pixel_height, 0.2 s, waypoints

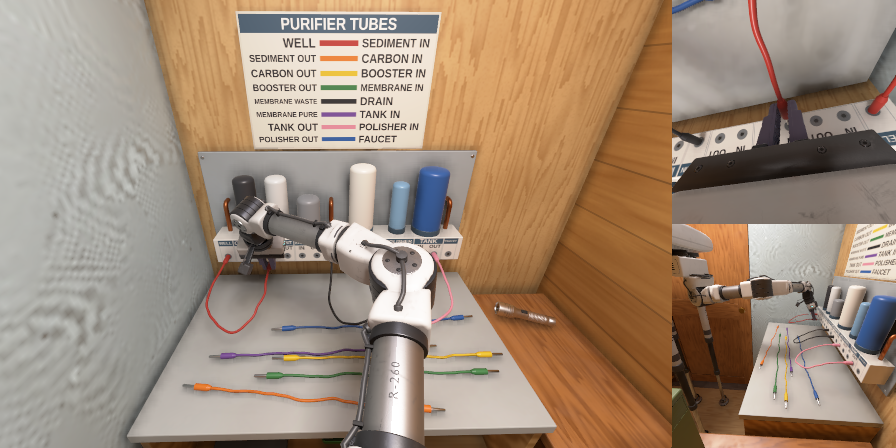R -187 471 641, -1 90 43, -100 0 -2, 12. Base. Head 0 28. Camera 619, 0 47 88, 100 0 0

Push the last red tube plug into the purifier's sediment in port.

R269262148500500500488 B500500500 E501500
